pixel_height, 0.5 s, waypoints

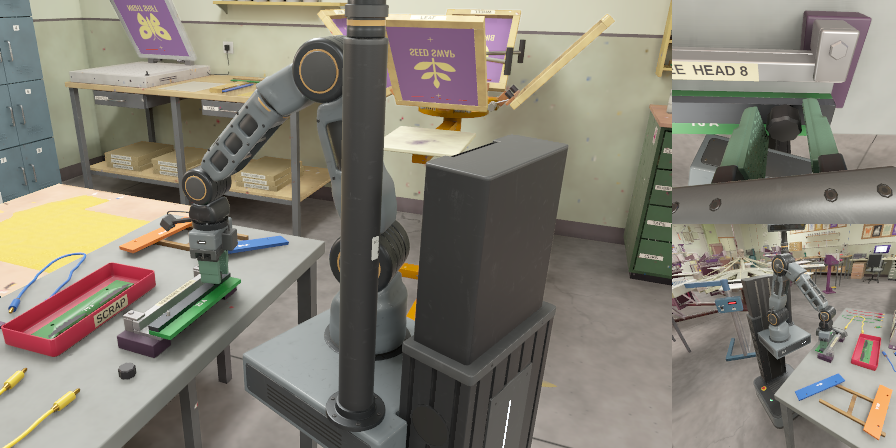R -239 516 1021, 1 100 0, 18 0 98, 33. Base. Camera 586, 0 37 93, 100 -1 0

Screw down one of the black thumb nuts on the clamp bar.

R214271069500399500500 B500500500
